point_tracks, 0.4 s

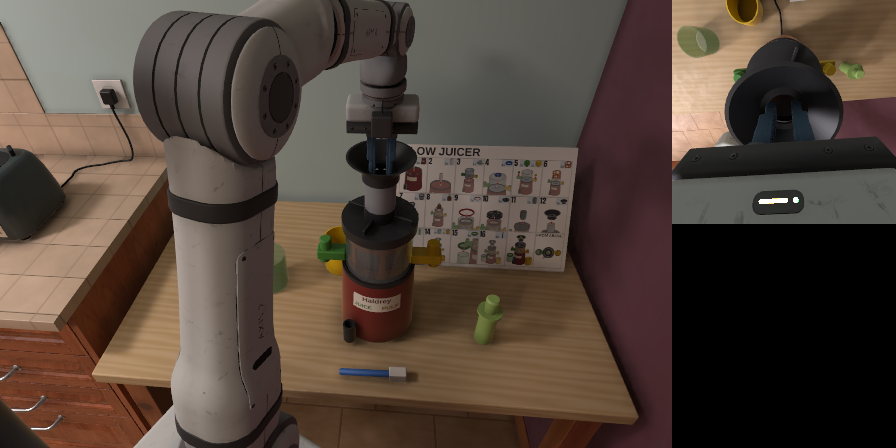R 77 -100 761, 4 77 64, 99 4 -11, 18. Base. Camera 816, -4 -77 -64
0: (381.8, 98.7, 0.684)
1: (369.0, 164.7, 0.763)
2: (391.0, 165.2, 0.759)
base: (0.000, 0.000, 0.000)

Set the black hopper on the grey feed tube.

0: (382.0, 107.1, 0.693)
1: (368.6, 171.4, 0.772)
2: (391.8, 172.0, 0.767)
